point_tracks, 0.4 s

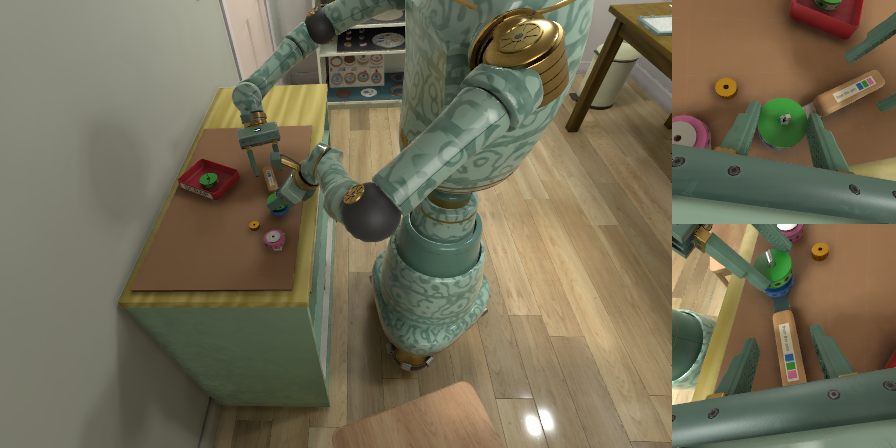R -190 -153 1043, 26 96 7, -95 27 -16, 56. L -154 -68 976, -62 32 71, 33 -72 61, 50. Base. Camera 728, -6 -67 -74
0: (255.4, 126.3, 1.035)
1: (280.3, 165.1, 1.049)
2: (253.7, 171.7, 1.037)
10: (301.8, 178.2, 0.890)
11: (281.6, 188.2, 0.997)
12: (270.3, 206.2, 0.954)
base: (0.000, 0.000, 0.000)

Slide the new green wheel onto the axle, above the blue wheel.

10: (302.3, 180.9, 0.896)
11: (283.5, 188.5, 1.008)
12: (269.6, 210.6, 0.955)
